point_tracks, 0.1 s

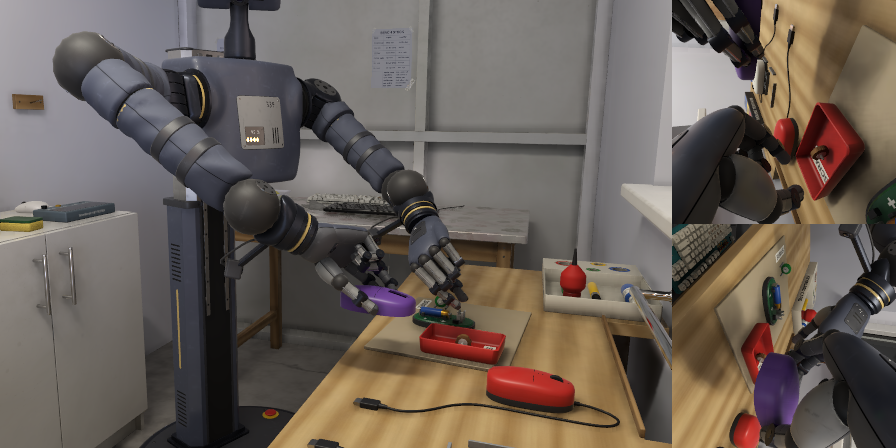R 59 107 821, 69 70 -20, 42 -16 89, 50, tips 13 13 124, 22 79 125, 4 78 125, -10 43 55, -22 42 51. L 190 116 917, 61 78 -16, 43 -15 89, 13, tips 15 -27 124, 15 -66 125, 6 -44 74, -10 -41 66, -21 -39 59. Base. Camera 358, 1 -98 -18
0: (319.0, 239.3, 0.845)
1: (367.7, 306.2, 0.790)
2: (385.7, 292.4, 0.852)
3: (0.013, 0.013, 0.124)
4: (0.022, 0.079, 0.125)
5: (0.004, 0.078, 0.125)
6: (-0.010, 0.043, 0.055)
7: (-0.022, 0.042, 0.051)
10: (407.9, 237.4, 0.936)
11: (458.4, 294.2, 0.931)
12: (453.2, 299.8, 0.902)
13: (0.015, -0.027, 0.124)
14: (0.015, -0.066, 0.125)
15: (0.006, -0.044, 0.074)
16: (-0.010, -0.041, 0.066)
17: (-0.021, -0.039, 0.059)
base: (0.000, 0.000, 0.000)

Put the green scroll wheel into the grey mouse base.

0: (319.1, 239.0, 0.846)
1: (369.8, 304.4, 0.797)
2: (384.0, 293.5, 0.846)
3: (0.020, 0.073, 0.095)
4: (0.021, 0.047, 0.116)
5: (0.005, 0.047, 0.113)
6: (-0.010, 0.042, 0.056)
10: (405.1, 230.3, 0.983)
11: (452.0, 284.9, 0.981)
12: (447.3, 289.9, 0.952)
17: (-0.022, -0.039, 0.059)
